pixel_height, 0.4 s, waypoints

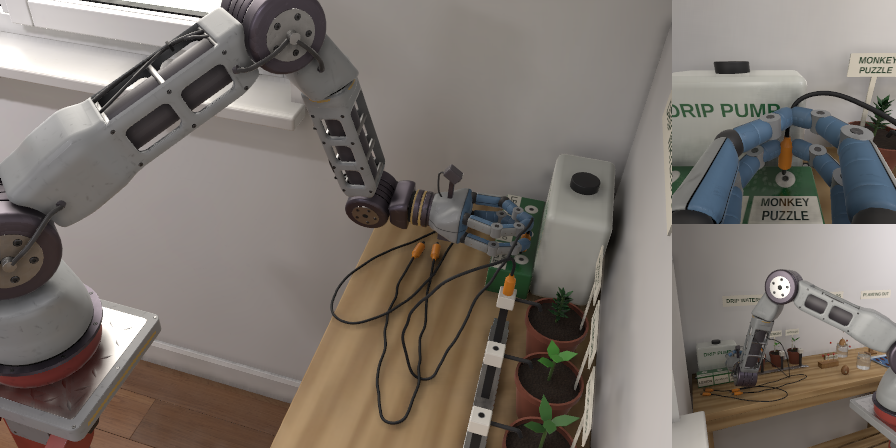R 297 691 832, 95 0 -32, -32 -2 -95, 0, tips 18 3 143, 18 12 143, -18 13 145, -18 -10 145. Base. Camera 809, 0 63 77, 100 0 0

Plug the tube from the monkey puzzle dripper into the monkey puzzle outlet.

R524232108492500500500t500533469i500452459m500445451r500551451 B500500500
